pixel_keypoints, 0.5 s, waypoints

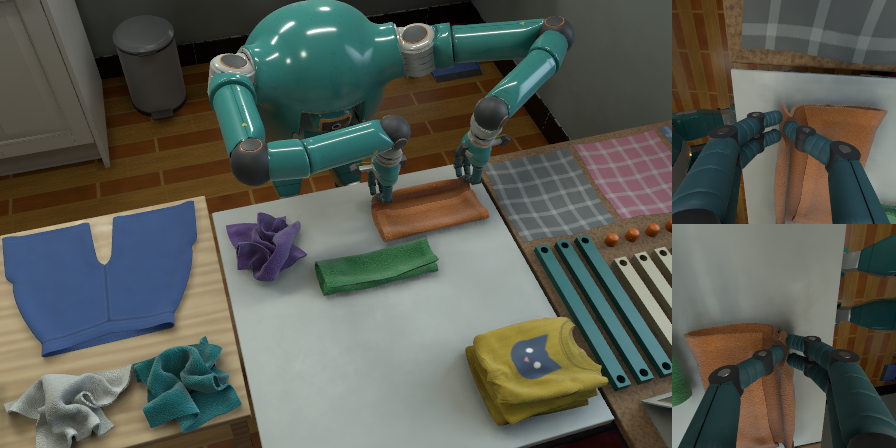R 104 -73 1533, -7 51 86, -27 -84 47, 0, tips 0 -8 143, 12 10 145, -12 10 145. L 321 -121 1578, -6 50 86, 27 84 -47, 0, tips 0 8 143, 12 -10 145, -12 -10 145. Base. Camera 1993, 2 -61 -79

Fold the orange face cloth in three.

R557428474547464483546456479t500507497i500492497m500494498 L649400474635437482633429479t500493497i500507497m500508498 B501500500
